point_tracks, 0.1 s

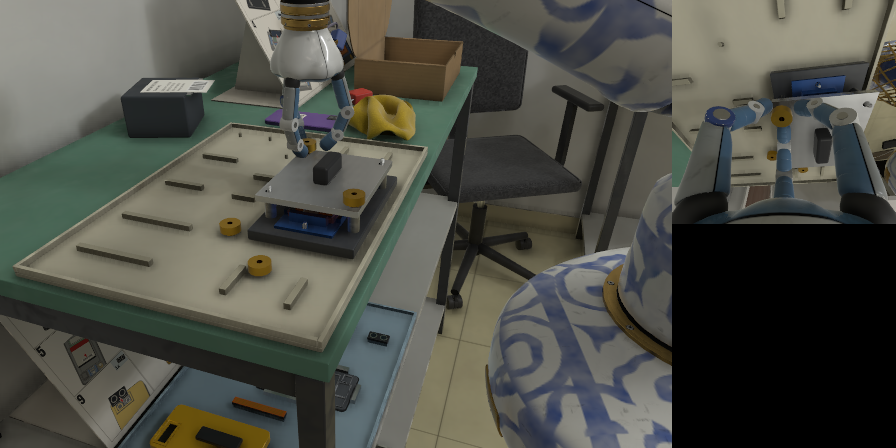R -36 -113 734, 1 86 51, 56 42 -71, 29, tips 0 -24 147, 18 11 146, -20 11 147. Base. Camera 1208, -1 -86 -51
0: (305.5, 49.2, 0.673)
1: (299.3, 134.2, 0.751)
2: (318.3, 145.3, 0.717)
3: (0.000, -0.024, 0.147)
4: (0.018, 0.011, 0.146)
5: (-0.020, 0.011, 0.147)
base: (0.000, 0.000, 0.000)

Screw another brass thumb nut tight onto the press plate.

0: (305.5, 49.3, 0.673)
1: (297.9, 133.9, 0.753)
2: (320.1, 145.9, 0.715)
3: (0.000, -0.025, 0.147)
4: (0.021, 0.013, 0.146)
5: (-0.022, 0.012, 0.147)
